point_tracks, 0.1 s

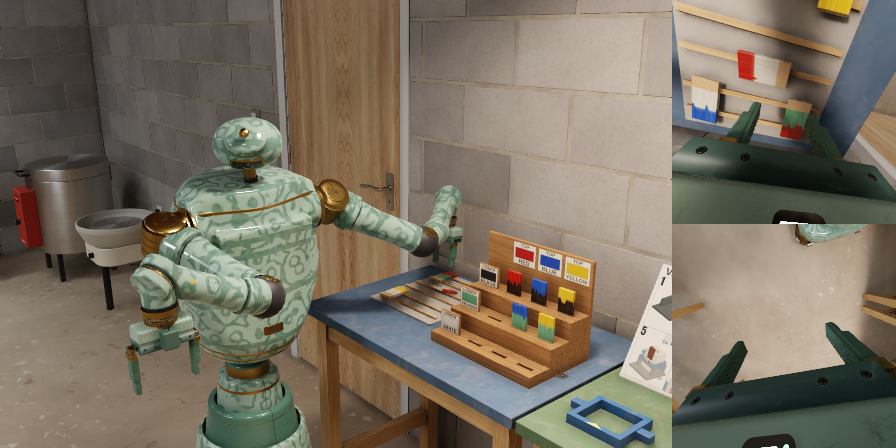R -331 300 1368, 3 96 29, 80 -20 57, 110. L 356 122 2314, -2 97 23, -60 -20 78, 63. Base. Camera 1663, -3 -96 -29
0: (160.0, 320.0, 1.333)
1: (134.3, 387.2, 1.330)
2: (196.4, 365.9, 1.405)
10: (444.8, 224.7, 2.287)
11: (433.7, 256.9, 2.346)
12: (451.7, 262.9, 2.282)
base: (0.000, 0.000, 0.000)

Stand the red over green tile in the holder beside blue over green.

0: (159.9, 320.0, 1.333)
1: (134.1, 387.2, 1.330)
2: (196.3, 365.9, 1.405)
10: (447.2, 225.9, 2.329)
11: (434.8, 257.6, 2.387)
12: (452.7, 263.7, 2.323)
